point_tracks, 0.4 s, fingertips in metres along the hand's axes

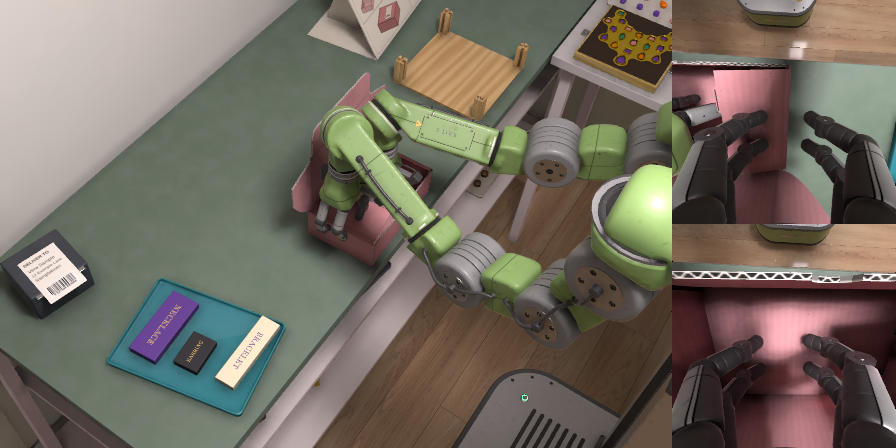R 82 -50 1727, -4 60 80, -51 68 -53, 43, tips 19 -30 146, 18 29 146, -18 31 147, -18 -29 147. L 15 -7 1594, -1 58 82, -54 69 -49, 39, tips 19 29 146, 18 -26 146, -18 -26 146, -18 29 146. Base. Camera 1365, 3 -60 -80
0: (379.1, 160.9, 1.631)
1: (381.7, 188.9, 1.744)
2: (366.9, 209.1, 1.710)
3 thumb: (0.019, -0.030, 0.146)
4 index: (0.018, 0.029, 0.146)
5 middle: (-0.018, 0.031, 0.147)
6 ring: (-0.018, -0.029, 0.147)
10: (343.8, 180.5, 1.496)
11: (334.3, 229.8, 1.579)
12: (350.7, 208.8, 1.608)
13 thumb: (0.019, 0.029, 0.146)
14 index: (0.018, -0.026, 0.146)
15 middle: (-0.018, -0.026, 0.146)
16 ring: (-0.018, 0.029, 0.146)
base: (0.000, 0.000, 0.000)

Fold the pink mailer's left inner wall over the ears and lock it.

0: (379.3, 165.2, 1.641)
1: (383.3, 191.6, 1.755)
2: (367.1, 214.1, 1.718)
3 thumb: (0.019, -0.030, 0.147)
4 index: (0.018, 0.036, 0.148)
5 middle: (-0.018, 0.034, 0.148)
6 ring: (-0.018, -0.033, 0.147)
10: (347.9, 184.3, 1.529)
11: (336.8, 234.4, 1.609)
12: (354.4, 212.4, 1.642)
14 index: (0.018, -0.032, 0.147)
15 middle: (-0.018, -0.031, 0.147)
